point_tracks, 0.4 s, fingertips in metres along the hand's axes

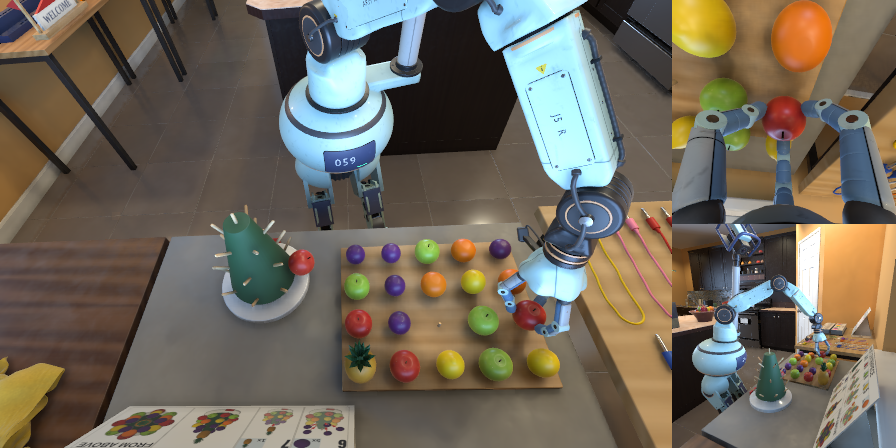R 360 161 599, 6 75 66, 93 20 -31, 46, tips 0 -30 146, 27 15 146, -28 15 146. Base. Camera 1426, -7 -60 -80
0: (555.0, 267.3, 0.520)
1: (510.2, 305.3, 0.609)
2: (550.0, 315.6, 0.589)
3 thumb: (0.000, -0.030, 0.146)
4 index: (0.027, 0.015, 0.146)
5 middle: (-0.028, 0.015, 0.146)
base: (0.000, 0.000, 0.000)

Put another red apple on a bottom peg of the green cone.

0: (538.1, 258.0, 0.479)
1: (490.6, 294.7, 0.573)
2: (521.6, 304.9, 0.560)
3 thumb: (0.000, -0.019, 0.143)
4 index: (0.011, 0.007, 0.140)
5 middle: (-0.012, 0.008, 0.140)
